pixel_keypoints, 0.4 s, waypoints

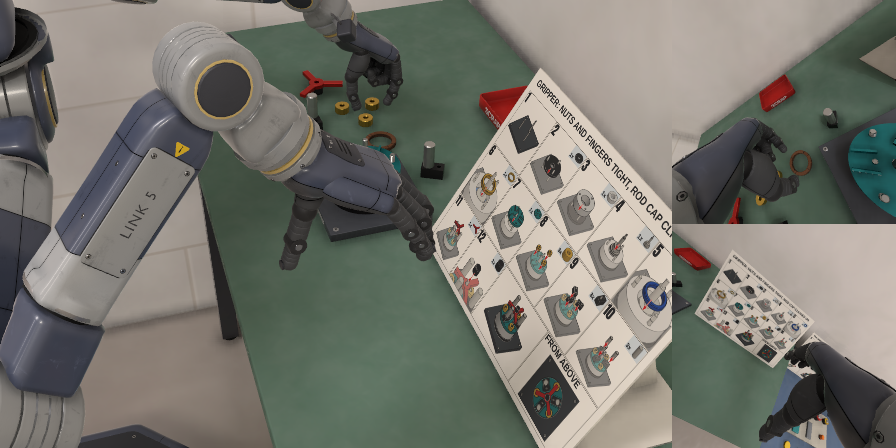R 15 20 820, 2 77 64, 96 -19 20, 96, tips 15 -12 123, 21 106 124, 4 106 125, -13 107 122, -28 104 102. L 60 -201 1449, -3 80 60, -93 19 -30, 24, tips 15 -19 124, 15 -72 125, 6 -44 74, -10 -41 66, -22 -39 59. Base. Camera 865, -2 -77 -64

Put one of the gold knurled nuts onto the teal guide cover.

R514367500t500500500 L537208552525308552545301551t501494499i500505499m500500500l500500500
